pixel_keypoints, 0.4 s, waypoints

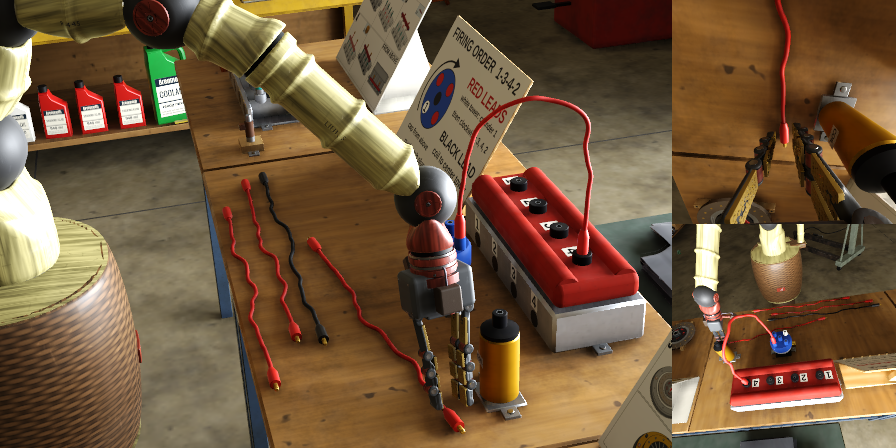R 155 230 1479, 14 96 25, 93 -21 29, 26. Camera 951, -6 -88 -47

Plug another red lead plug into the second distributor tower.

R602651506597778506627764506
